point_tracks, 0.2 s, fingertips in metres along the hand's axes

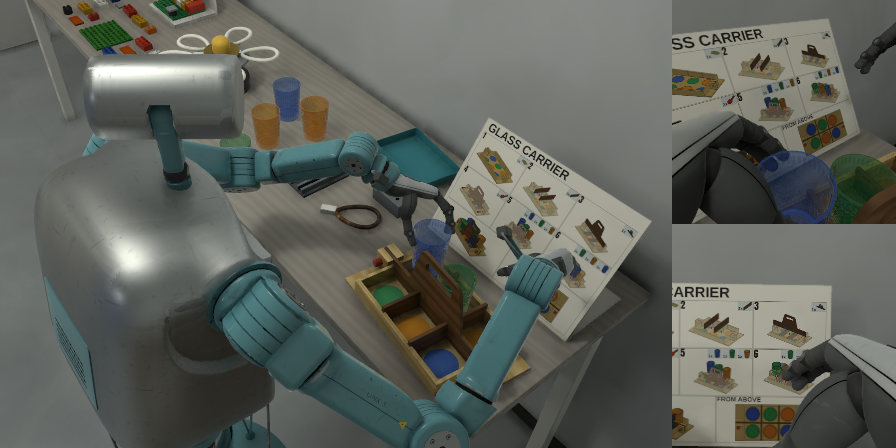R 356 77 1194, -20 13 97, 95 -21 23, 90, tips 15 -5 125, 21 100 125, 4 99 125. L 193 20 1324, 25 96 15, -91 28 -29, 70, tips 15 -6 125, 21 -92 126, 4 -91 125. Base. Camera 1086, 1 -72 -70
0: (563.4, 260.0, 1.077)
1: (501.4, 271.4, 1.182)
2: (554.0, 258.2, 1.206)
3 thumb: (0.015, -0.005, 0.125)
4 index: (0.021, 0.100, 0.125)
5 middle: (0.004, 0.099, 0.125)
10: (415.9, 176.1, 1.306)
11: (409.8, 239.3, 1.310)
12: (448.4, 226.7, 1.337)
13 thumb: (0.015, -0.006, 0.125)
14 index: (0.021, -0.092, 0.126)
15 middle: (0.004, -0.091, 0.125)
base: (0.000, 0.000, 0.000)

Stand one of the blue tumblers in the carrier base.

0: (563.4, 259.9, 1.077)
1: (501.5, 271.3, 1.182)
2: (553.9, 258.1, 1.206)
10: (413.9, 185.8, 1.322)
11: (411.0, 247.1, 1.329)
12: (442.8, 236.6, 1.351)
13 thumb: (0.016, -0.022, 0.124)
14 index: (0.021, -0.084, 0.126)
15 middle: (0.004, -0.085, 0.125)
